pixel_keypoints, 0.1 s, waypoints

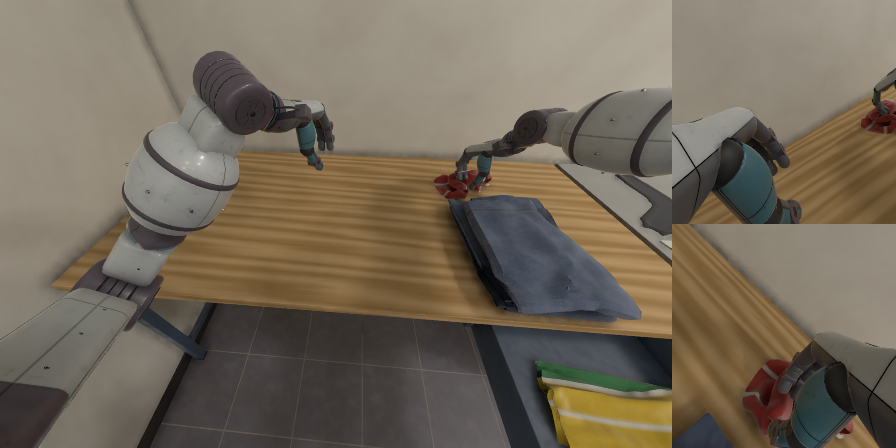R 460 -153 783, 1 72 69, -22 -67 71, 38, tips 22 31 152, 30 88 154, 6 89 154. L -34 -173 549, 28 50 82, -28 86 -43, 45, tips 22 -25 153, 30 -91 155, 5 -91 155. Base. Head 5 45. Camera 1328, 0 -71 -71

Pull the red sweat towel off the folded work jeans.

R643390516632444518623433509t500499500i500499500m500499500 L466325498480409495489377502t500502500i500500500m500500500 B499500500
